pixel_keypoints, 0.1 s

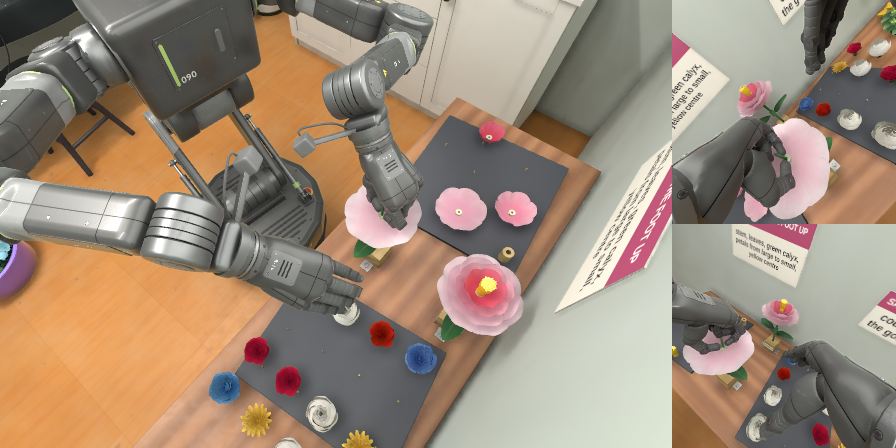R -23 63 558, 19 15 97, 90 37 -23, 96, tips 15 -12 123, 21 106 124, 4 106 125, -13 107 122, -28 104 102. L 85 -15 651, 6 47 88, -57 -71 42, 2, tips 18 -34 106, 18 -57 108, 6 -45 66, -10 -41 59, -22 -40 53. Base. Camera 747, -5 -46 -89

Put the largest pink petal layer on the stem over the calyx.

R461555500450539500519584500 L550428507543482504550492508t500497499i501503499r500500500l500500500 B500500500
